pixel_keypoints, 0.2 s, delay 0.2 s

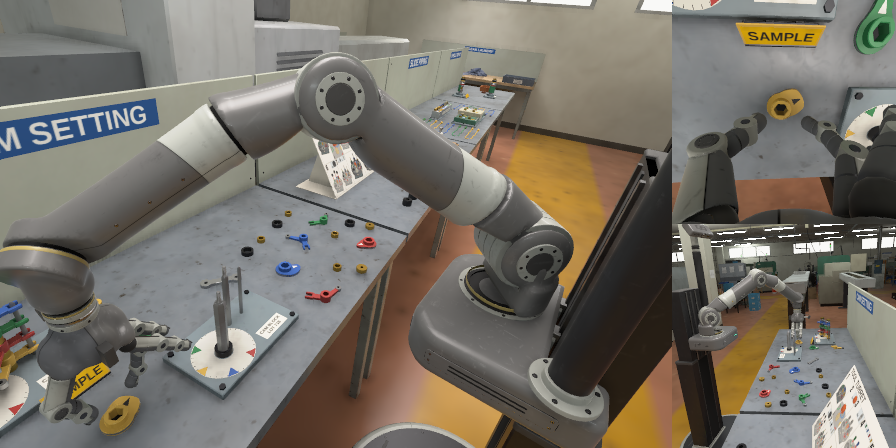R -365 273 589, -6 84 53, 51 -43 74, 47, tips 0 -36 176, 30 125 157, 0 34 178, -30 125 157. Base. Camera 1482, 9 -86 -50

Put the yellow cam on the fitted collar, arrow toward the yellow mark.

R252682504252783500295730506t500500500i500500500m500500500r500500500 B500500500
